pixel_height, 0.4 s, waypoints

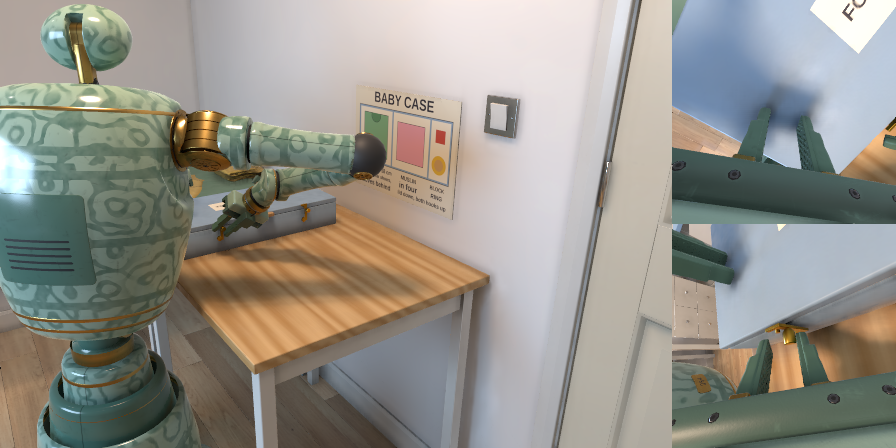R -296 517 1310, -71 65 26, 68 56 47, 28. L -425 493 1381, 9 99 8, 83 -3 -56, 31. Base. Camera 592, 0 36 93, 100 0 0

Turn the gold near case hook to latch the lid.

R221228074500499501498 L178212091500500498499 B500500500
